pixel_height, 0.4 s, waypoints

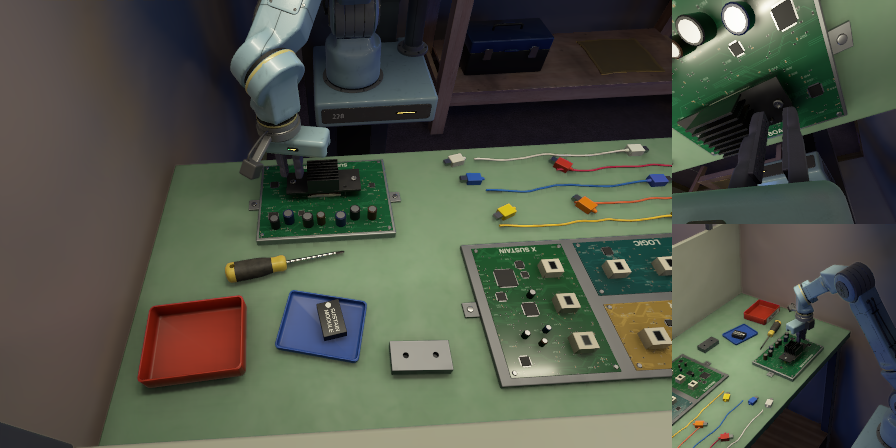R -100 501 507, 2 100 -1, -98 2 19, 15. Camera 570, -2 79 61, 100 3 0

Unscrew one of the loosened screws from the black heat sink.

R288175052501522502500
